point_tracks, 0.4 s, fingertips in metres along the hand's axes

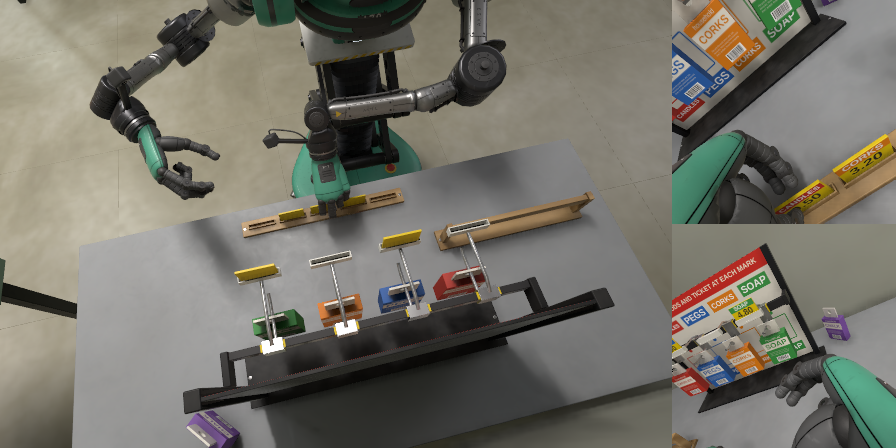R -242 -101 719, 91 20 37, -6 93 -35, 51, tips 15 14 124, 24 80 125, 7 79 125, -10 40 66, -22 40 59. L -25 -48 899, 3 38 92, -22 -90 38, 20, tips 15 -29 124, 24 -63 126, 6 -65 125, -10 -40 66, -21 -39 59. Base. Camera 1605, -3 -39 -92
0: (139.1, 153.1, 0.675)
1: (211.6, 154.0, 0.732)
2: (204.8, 186.7, 0.707)
3 thumb: (0.015, 0.014, 0.124)
4 index: (0.024, 0.080, 0.125)
5 middle: (0.007, 0.079, 0.125)
6 ring: (-0.010, 0.040, 0.066)
7 little: (-0.022, 0.040, 0.059)
10: (321.3, 178.2, 0.788)
11: (322.8, 195.6, 0.907)
12: (326.3, 210.3, 0.892)
13 thumb: (0.015, -0.029, 0.124)
14 index: (0.024, -0.063, 0.126)
15 middle: (0.006, -0.065, 0.125)
16 ring: (-0.010, -0.040, 0.066)
17 little: (-0.021, -0.039, 0.059)
base: (0.000, 0.000, 0.000)

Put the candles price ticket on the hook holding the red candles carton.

0: (139.0, 153.1, 0.675)
1: (211.5, 153.9, 0.732)
2: (204.8, 186.7, 0.707)
10: (321.3, 180.3, 0.798)
11: (323.4, 200.0, 0.913)
12: (325.6, 209.3, 0.904)
13 thumb: (0.015, -0.036, 0.124)
14 index: (0.023, -0.052, 0.126)
15 middle: (0.006, -0.057, 0.125)
16 ring: (-0.010, -0.040, 0.065)
